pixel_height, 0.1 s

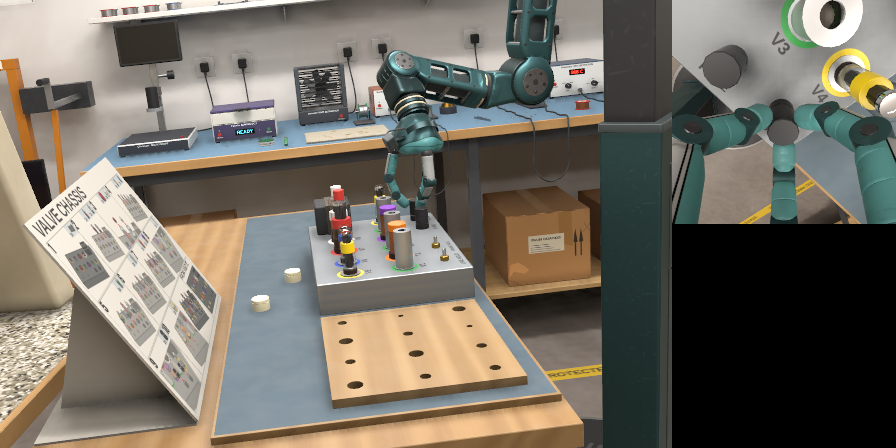R 113 353 1412, -9 100 -2, -42 -1 91, 21, tips 0 -19 153, 16 9 153, -17 10 153. Base. Camera 452, -3 26 96, 99 10 0

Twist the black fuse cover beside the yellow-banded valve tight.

R414199099496550498484t500503499i496498498m504498498 B500500500
